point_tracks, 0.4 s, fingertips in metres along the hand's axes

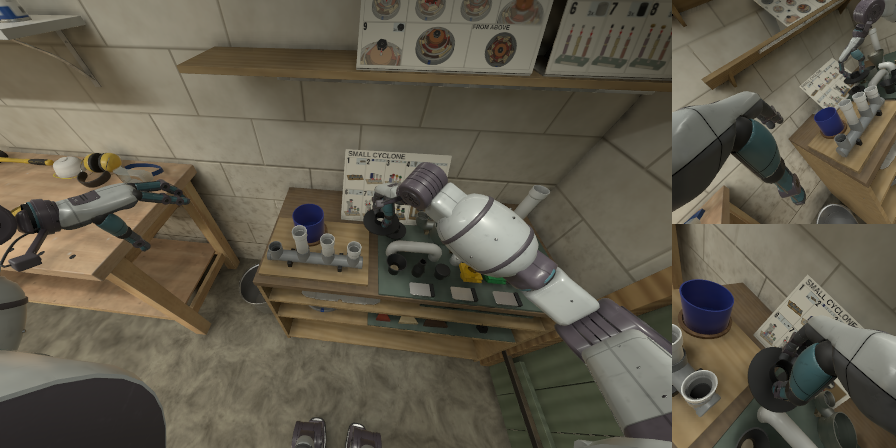R 156 -25 757, 1 65 76, -21 -74 64, 38, tips 22 29 153, 30 89 155, 6 87 153. L -435 -6 561, 24 35 91, -54 83 -17, 119, tips 21 14 152, 30 -130 154, 6 -130 154. Base. Camera 754, 0 -66 -75
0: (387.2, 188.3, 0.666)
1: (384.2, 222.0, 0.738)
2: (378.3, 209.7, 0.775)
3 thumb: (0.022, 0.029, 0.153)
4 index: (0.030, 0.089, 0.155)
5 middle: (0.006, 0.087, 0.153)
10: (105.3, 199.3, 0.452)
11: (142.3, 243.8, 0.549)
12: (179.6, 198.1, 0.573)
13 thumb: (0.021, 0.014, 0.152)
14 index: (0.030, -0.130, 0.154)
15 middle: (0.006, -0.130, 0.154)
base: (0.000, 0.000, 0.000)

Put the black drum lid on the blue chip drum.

0: (353.0, 181.5, 0.683)
1: (353.1, 213.5, 0.760)
2: (349.0, 204.9, 0.787)
3 thumb: (0.026, 0.060, 0.144)
4 index: (0.029, 0.066, 0.148)
5 middle: (0.006, 0.079, 0.151)
10: (105.2, 199.5, 0.452)
11: (142.3, 243.9, 0.549)
12: (179.4, 198.1, 0.573)
